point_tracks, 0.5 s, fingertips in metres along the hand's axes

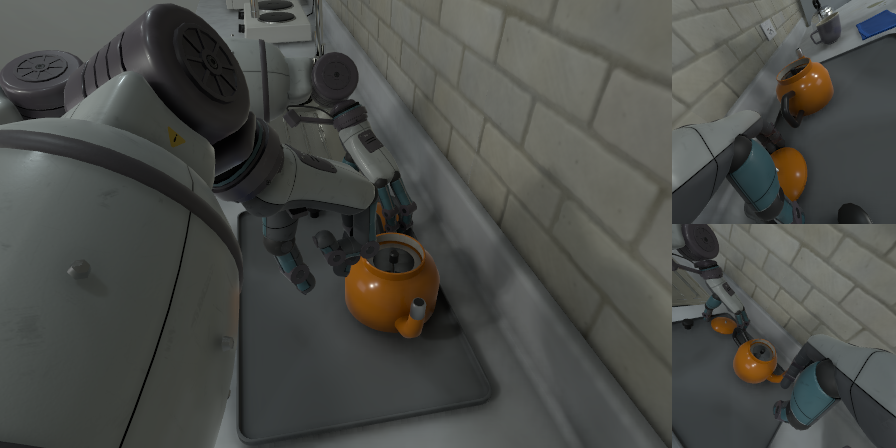R -13 49 466, 2 79 62, 89 -30 36, 11, tips 21 36 153, 23 80 154, 9 55 93. L 65 -18 828, 3 80 60, -69 -42 59, 103, tips 21 4 152, 30 -119 155, 6 -120 155. Camera 520, -1 -79 -62
0: (318.9, 172.1, 0.392)
1: (310.1, 273.8, 0.460)
2: (336.1, 264.1, 0.471)
3 thumb: (0.021, 0.036, 0.153)
4 index: (0.023, 0.080, 0.154)
5 middle: (0.009, 0.055, 0.093)
10: (370.4, 157.3, 0.756)
11: (346.3, 200.8, 0.864)
12: (394.2, 227.4, 0.792)
13 thumb: (0.021, 0.004, 0.152)
14 index: (0.030, -0.119, 0.155)
15 middle: (0.006, -0.120, 0.155)

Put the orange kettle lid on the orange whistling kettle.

0: (319.6, 171.8, 0.393)
1: (310.2, 273.6, 0.461)
2: (336.3, 263.9, 0.472)
4 index: (0.023, 0.079, 0.155)
5 middle: (0.009, 0.054, 0.092)
10: (370.5, 157.9, 0.757)
11: (348.8, 202.6, 0.862)
12: (391.8, 226.4, 0.797)
13 thumb: (0.021, -0.004, 0.154)
14 index: (0.030, -0.112, 0.155)
15 middle: (0.006, -0.113, 0.155)
